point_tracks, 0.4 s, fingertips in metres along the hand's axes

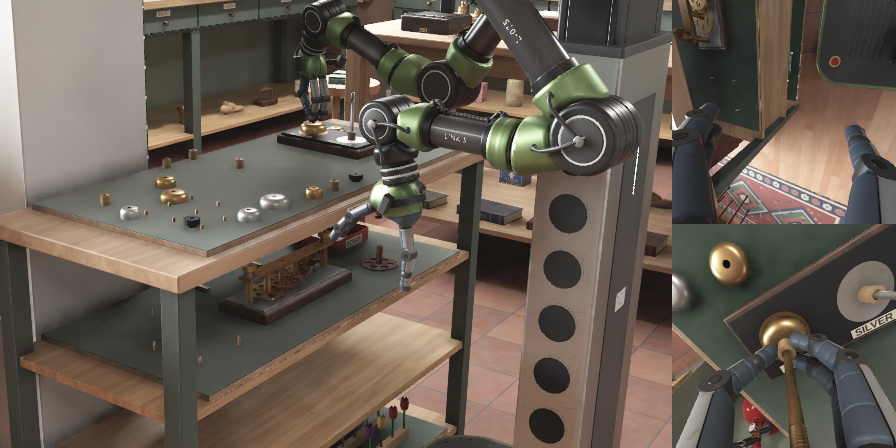R -54 -254 2321, 2 96 29, 48 24 -84, 10, tips 0 -14 145, 12 14 147, -12 12 146. L 60 54 1682, -34 80 50, 73 56 -40, 126, tips 0 75 145, 12 -74 147, -12 -74 147. Base. Camera 565, 3 -95 -31
0: (310.1, 59.8, 2.287)
1: (308.4, 111.4, 2.334)
2: (314.6, 113.4, 2.308)
3 thumb: (0.000, -0.014, 0.145)
4 index: (0.012, 0.014, 0.147)
5 middle: (-0.012, 0.012, 0.146)
10: (397.7, 196.8, 1.621)
11: (404.6, 280.8, 1.653)
12: (339.0, 230.7, 1.710)
13 thumb: (0.000, 0.075, 0.145)
14 index: (0.012, -0.074, 0.147)
15 middle: (-0.012, -0.074, 0.147)
base: (0.000, 0.000, 0.000)

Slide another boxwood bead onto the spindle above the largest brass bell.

0: (310.2, 60.1, 2.286)
1: (307.5, 111.3, 2.338)
2: (315.6, 114.0, 2.304)
3 thumb: (0.000, -0.020, 0.145)
4 index: (0.012, 0.018, 0.147)
5 middle: (-0.012, 0.018, 0.146)
